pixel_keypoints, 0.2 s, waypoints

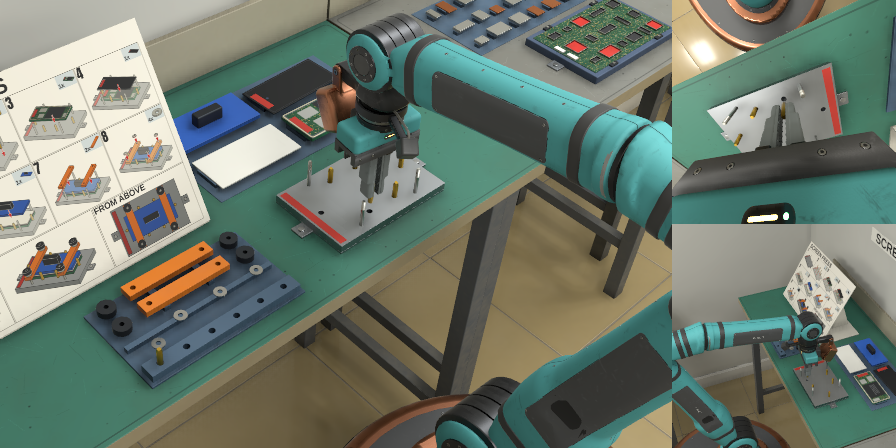R 51 -54 1417, -6 73 68, -81 36 -46, 7. Camera 984, 6 -73 -68

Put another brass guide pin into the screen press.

R543345502540441501529449503
